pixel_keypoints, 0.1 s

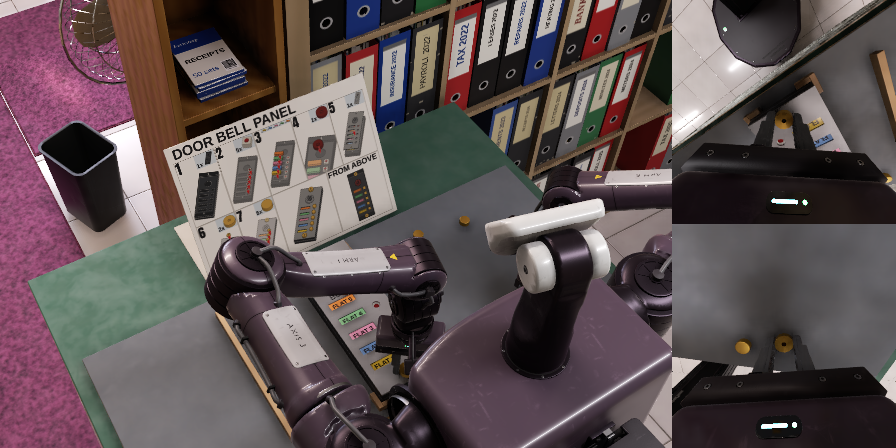R 377 141 1722, 0 64 77, 70 -55 46, 25. L 123 250 1585, 0 64 77, -99 -11 9, 25. Base. Camera 1441, 0 -64 -77

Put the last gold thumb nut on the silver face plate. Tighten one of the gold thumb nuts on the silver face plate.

R708552500694614503700605497 L574655500564711499575712501 B500500500
